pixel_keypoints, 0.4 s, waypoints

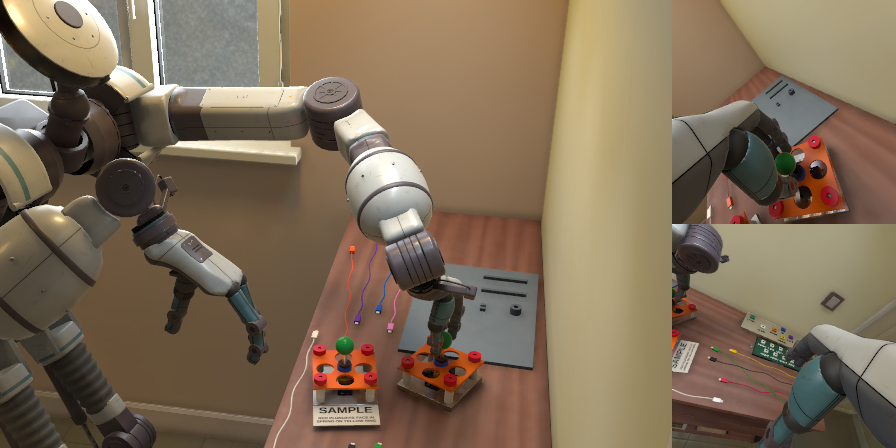R -177 162 1322, -1 89 45, 92 19 -35, 119, tips 21 -14 152, 30 130 154, 6 130 155. L 196 213 1688, -1 89 46, -40 42 -81, 36, tips 21 -30 153, 34 -87 154, 9 -86 154. Base. Camera 1059, 1 -89 -45

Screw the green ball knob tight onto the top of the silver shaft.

R374556500 L606586500596676505611661495t500493499i500504500m500503499 B500500500
